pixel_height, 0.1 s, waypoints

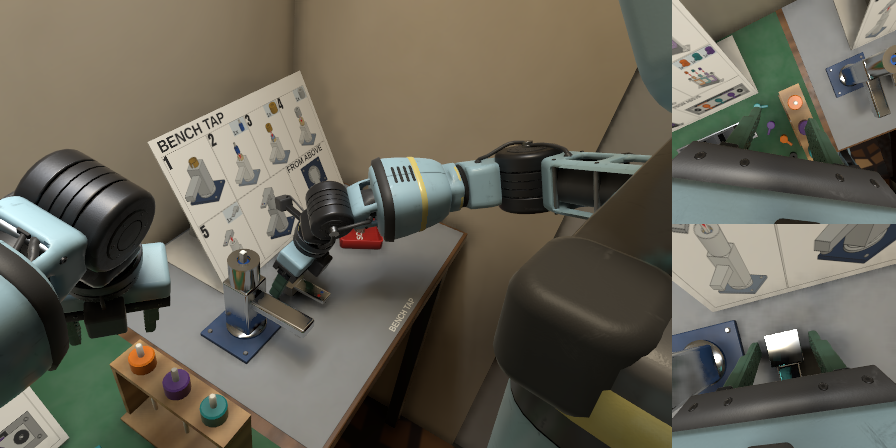R -34 637 626, -30 94 18, 53 1 85, 66. L -204 421 328, -20 95 25, 92 9 37, 62. Base. Camera 654, 5 62 78, 100 -9 0

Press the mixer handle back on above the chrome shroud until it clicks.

R288279017501501501500 L112325234500500500500 B500500500
